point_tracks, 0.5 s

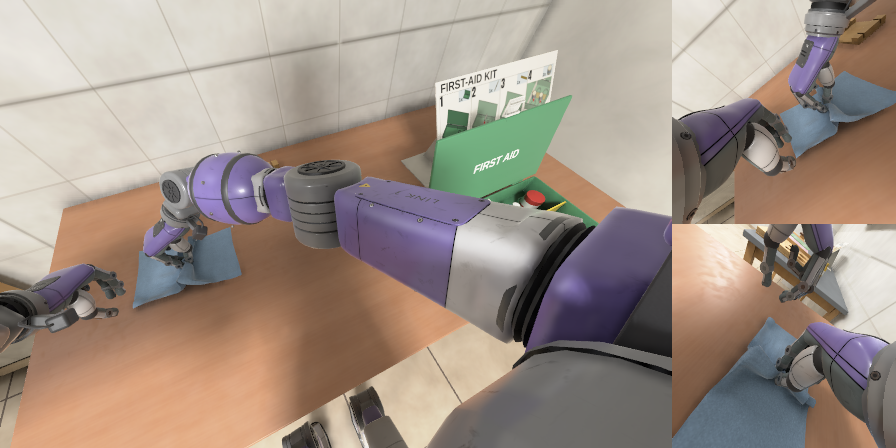R -357 87 578, 1 58 82, -93 29 -20, 0, tips 15 38 125, 25 49 125, 6 50 126, -10 41 58. L -419 145 462, 0 57 82, 36 77 -54, 22, tips 15 -28 124, 24 -65 125, 6 -65 126, -10 -40 66. Base. Head -25 55. Camera 544, 0 -57 -82
0: (151.2, 232.1, 0.480)
1: (187.3, 258.6, 0.580)
2: (178.2, 261.4, 0.576)
3: (0.015, 0.038, 0.125)
4: (0.025, 0.049, 0.125)
5: (0.006, 0.050, 0.126)
6: (-0.010, 0.041, 0.058)
10: (50.8, 274.7, 0.364)
11: (109.7, 311.2, 0.451)
12: (112.7, 290.2, 0.473)
13: (0.015, -0.028, 0.124)
14: (0.024, -0.065, 0.125)
15: (0.006, -0.065, 0.126)
16: (-0.010, -0.040, 0.066)
base: (0.000, 0.000, 0.000)
head: (-0.437, 0.959)

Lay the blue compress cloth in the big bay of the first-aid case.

0: (127.4, 211.3, 0.425)
1: (171.7, 244.5, 0.525)
2: (161.6, 247.5, 0.521)
3: (0.017, 0.058, 0.117)
4: (0.021, 0.041, 0.122)
5: (0.005, 0.042, 0.121)
6: (-0.011, 0.044, 0.055)
10: (50.9, 274.6, 0.364)
11: (109.8, 311.2, 0.451)
12: (112.8, 290.1, 0.473)
13: (0.015, -0.028, 0.125)
14: (0.024, -0.066, 0.125)
head: (-0.435, 0.959)
